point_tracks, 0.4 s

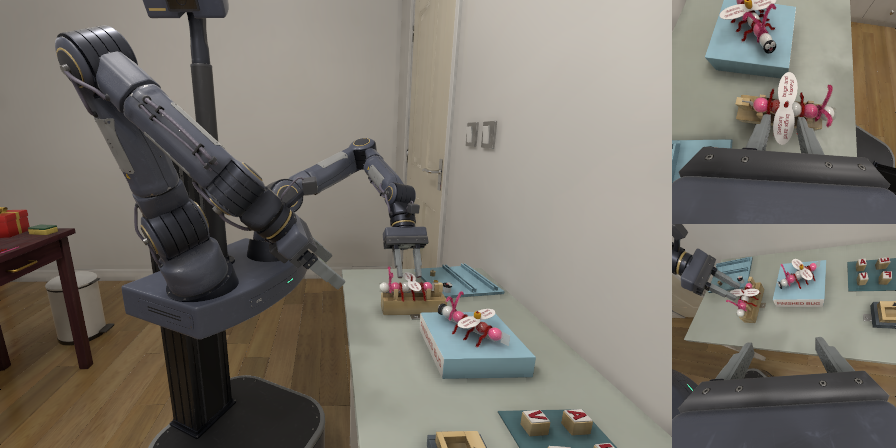R -10 81 657, 66 61 44, 24 38 -89, 89. L 189 127 911, 4 92 -38, -100 2 -6, 37. Base. Camera 442, 0 -97 -25
0: (282.7, 227.4, 0.605)
1: (323.3, 252.9, 0.706)
2: (336.5, 281.7, 0.609)
10: (402.9, 228.8, 0.956)
11: (397.2, 272.2, 0.909)
12: (419.0, 271.6, 0.912)
base: (0.000, 0.000, 0.000)

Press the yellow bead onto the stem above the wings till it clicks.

0: (282.7, 227.4, 0.604)
1: (323.2, 252.9, 0.706)
2: (336.5, 281.7, 0.608)
10: (403.3, 221.7, 0.954)
11: (398.6, 264.9, 0.906)
12: (419.3, 264.2, 0.910)
